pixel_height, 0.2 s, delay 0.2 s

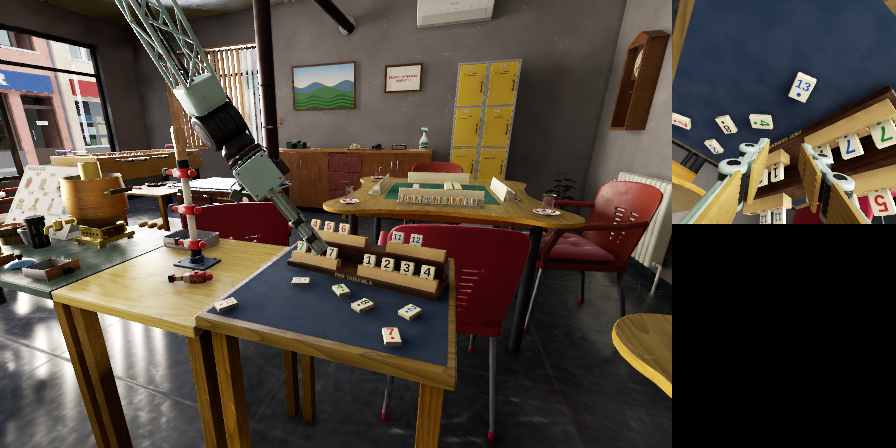R -53 260 715, 60 80 1, -18 13 98, 42. Base. Camera 370, 0 29 96, 100 1 0

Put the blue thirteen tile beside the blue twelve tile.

R293253079510519483501 B500500500
